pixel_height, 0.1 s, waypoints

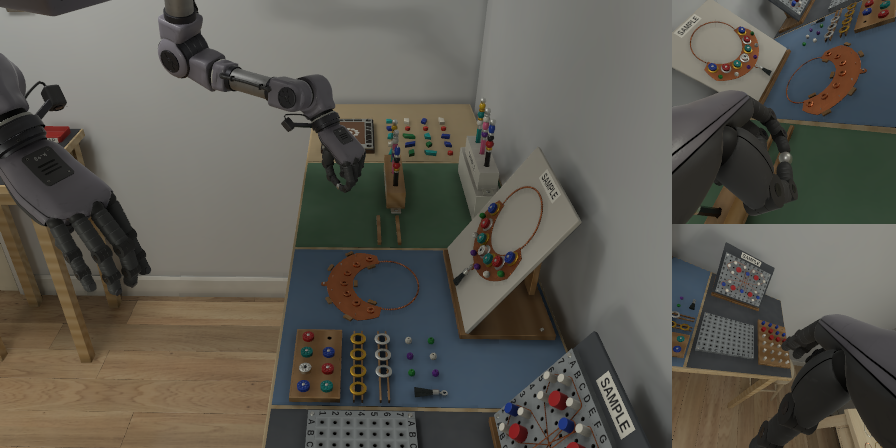R -275 404 551, 0 100 0, 87 0 -49, 96, tips 15 -12 123, 26 105 124, 5 106 125, -16 106 122, -40 102 103. L 4 683 1173, 1 100 -3, -69 3 72, 2, tips 15 -33 108, 22 -56 110, 5 -44 67, -12 -41 60, -27 -39 54. Base. Camera 777, -1 55 83, 100 1 0

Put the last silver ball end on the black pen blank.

R097255373 L346182103500483500498t501496499i500503499m500500500r500500500l500500500 B500500500
